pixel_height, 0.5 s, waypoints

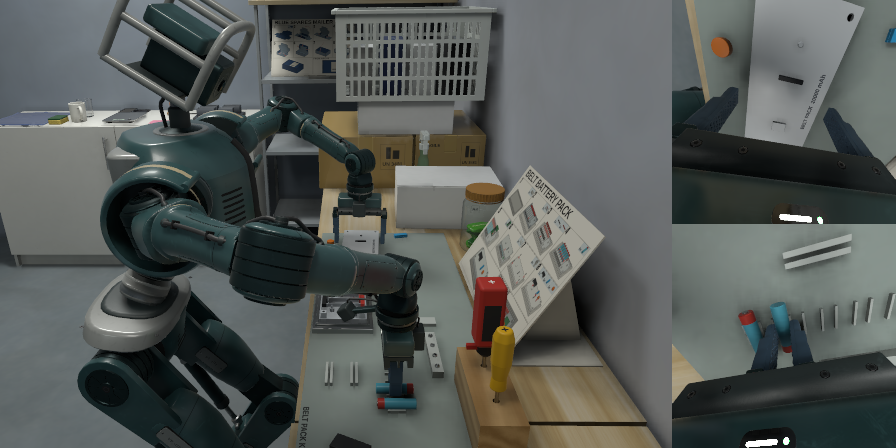R 93 616 769, 0 100 -1, 2 1 100, 17. L 55 596 1341, 0 100 0, 100 0 -8, 110. Base. Camera 643, 0 38 92, 100 1 0

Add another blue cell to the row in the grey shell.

R391354072503500500494
